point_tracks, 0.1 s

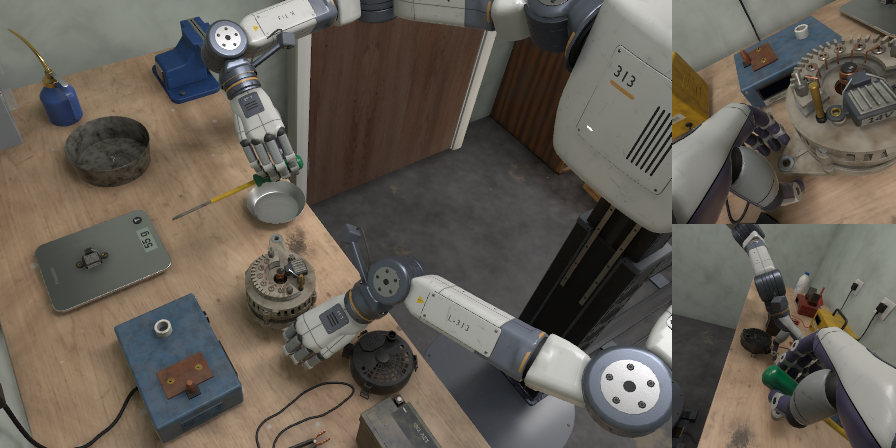R -84 -105 982, 33 73 60, 27 54 -80, 19, tips 16 33 123, 21 67 125, 4 67 125, -13 65 123, -28 64 109. L -44 189 963, -20 42 88, 86 -36 37, 44, tips 15 -17 124, 21 -76 125, 4 -76 125, -12 -76 122, -28 -79 109. Base. Camera 914, 6 -64 -77
0: (259.0, 103.8, 0.910)
1: (284.9, 157.8, 0.998)
2: (289.3, 168.0, 0.966)
3: (0.016, 0.033, 0.123)
4: (0.021, 0.067, 0.125)
5: (0.004, 0.067, 0.125)
6: (-0.013, 0.065, 0.123)
7: (-0.028, 0.064, 0.109)
10: (321.6, 313.9, 0.857)
11: (325.2, 325.5, 0.974)
12: (292.4, 341.9, 0.951)
13: (0.015, -0.017, 0.124)
14: (0.021, -0.076, 0.125)
15: (0.004, -0.076, 0.125)
16: (-0.012, -0.076, 0.122)
17: (-0.028, -0.079, 0.109)
base: (0.000, 0.000, 0.000)

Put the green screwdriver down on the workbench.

0: (269.4, 115.6, 0.928)
1: (286.2, 168.7, 1.017)
2: (290.6, 175.5, 0.999)
3: (0.016, 0.057, 0.113)
4: (0.020, 0.052, 0.121)
5: (0.004, 0.058, 0.122)
6: (-0.013, 0.060, 0.121)
10: (321.8, 314.0, 0.856)
11: (325.2, 325.6, 0.974)
12: (292.6, 341.9, 0.951)
15: (0.004, -0.077, 0.125)
16: (-0.012, -0.077, 0.122)
